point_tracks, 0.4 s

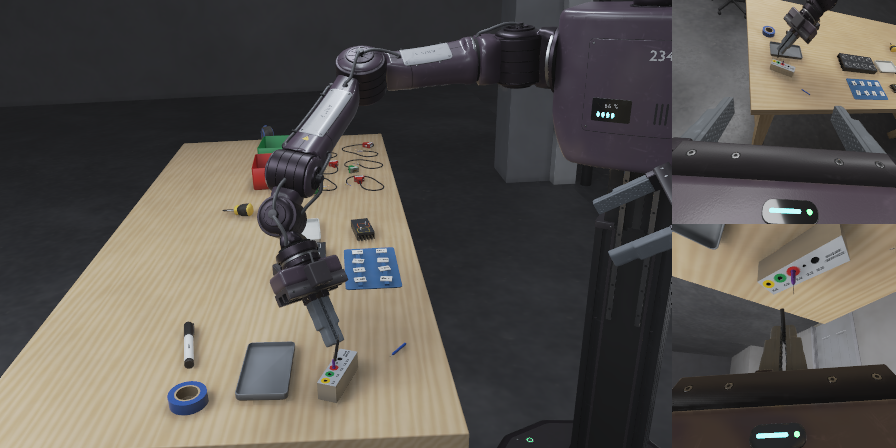R -5 175 995, 39 89 -23, 80 -21 56, 4. L 354 5 821, -80 41 44, 17 -54 83, 110. Camera 647, -5 -92 -38
0: (302.1, 266.0, 1.023)
1: (325.4, 338.3, 0.989)
2: (337.8, 333.6, 1.002)
10: (710.1, 186.0, 0.769)
11: (602.7, 201.3, 0.875)
12: (621.4, 256.7, 0.768)

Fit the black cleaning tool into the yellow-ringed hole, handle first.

0: (282.3, 286.2, 1.044)
1: (312.2, 352.8, 0.998)
2: (322.8, 348.0, 1.008)
10: (709.8, 186.4, 0.769)
11: (602.3, 201.6, 0.875)
12: (621.1, 257.0, 0.768)
